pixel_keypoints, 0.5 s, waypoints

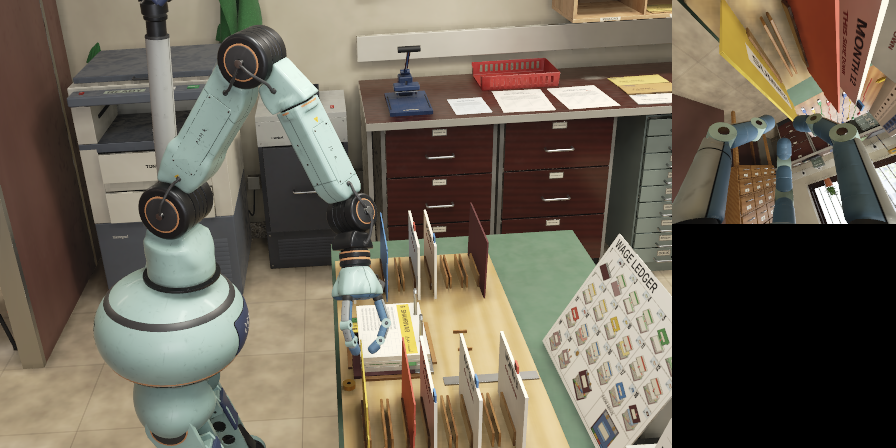R 47 229 1490, 6 99 -15, 49 -16 -86, 25, tips 0 -21 147, 17 11 146, -18 10 147. Base. Camera 1058, -5 -90 -44

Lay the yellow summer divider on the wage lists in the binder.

R519607510517702511531701508t500500500i501500499m500500500 B500500500
